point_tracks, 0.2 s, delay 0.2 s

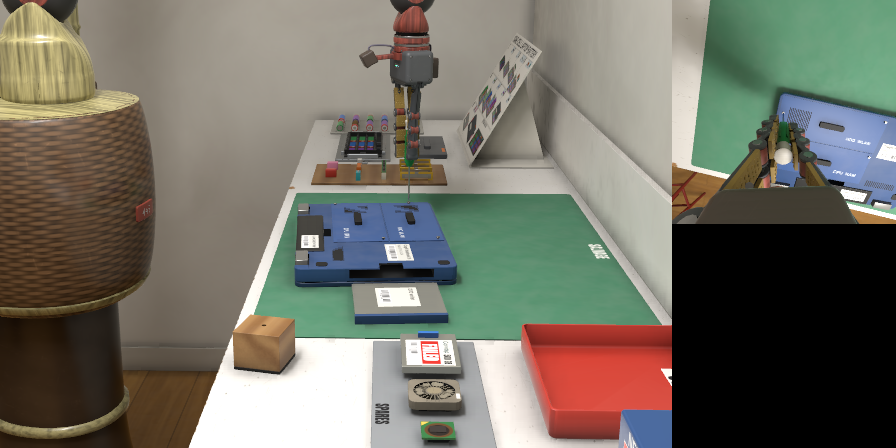R 134 -138 1798, 0 96 28, 28 27 -92, 13. Base. Camera 511, -1 -96 -28
0: (409.8, 81.1, 1.764)
1: (405.5, 145.2, 1.813)
2: (411.8, 148.8, 1.783)
base: (0.000, 0.000, 0.000)

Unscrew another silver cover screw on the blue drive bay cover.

0: (408.7, 81.1, 1.764)
1: (410.9, 146.0, 1.806)
2: (404.4, 147.8, 1.791)
